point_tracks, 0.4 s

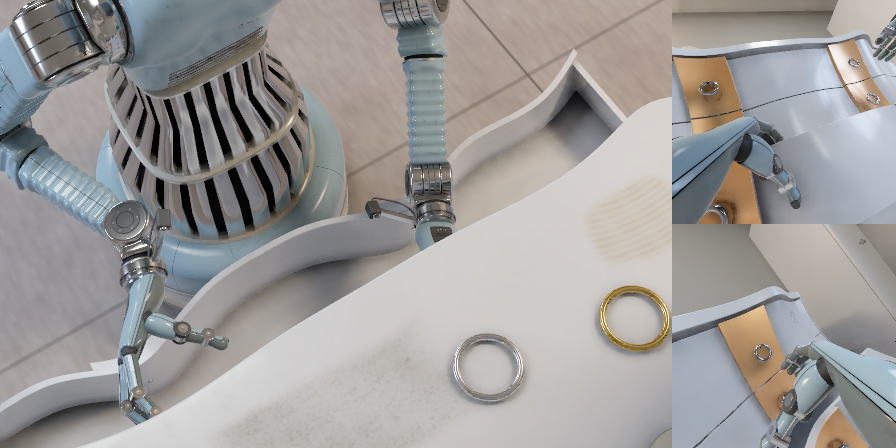R -185 202 1438, 87 48 -6, -43 70 -57, 108, tips 16 23 126, 25 155 127, 7 155 127, -11 156 122, -28 156 103. L 145 150 1659, -8 97 23, -18 -24 95, 70, tips 16 -46 128, 25 -132 127, 6 -132 127, -11 -133 122, -28 -138 105. Camera 2020, -5 -45 -89
0: (110.5, 334.8, 1.446)
1: (215.4, 342.2, 1.475)
2: (165.6, 420.3, 1.402)
3: (0.016, 0.023, 0.126)
4: (0.025, 0.155, 0.127)
5: (0.007, 0.155, 0.127)
6: (-0.011, 0.156, 0.122)
7: (-0.028, 0.156, 0.103)
10: (441.2, 245.9, 1.631)
11: (424.9, 314.5, 1.701)
12: (441.0, 334.3, 1.616)
13: (0.016, -0.046, 0.128)
14: (0.025, -0.132, 0.127)
15: (0.006, -0.132, 0.127)
16: (-0.011, -0.133, 0.122)
17: (-0.028, -0.138, 0.105)

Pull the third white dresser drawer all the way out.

0: (110.6, 334.9, 1.446)
1: (215.4, 342.2, 1.475)
2: (165.7, 420.3, 1.402)
10: (428.3, 222.8, 1.651)
11: (410.1, 290.1, 1.723)
12: (423.5, 309.8, 1.638)
14: (0.025, -0.133, 0.127)
15: (0.006, -0.133, 0.127)
17: (-0.027, -0.135, 0.106)
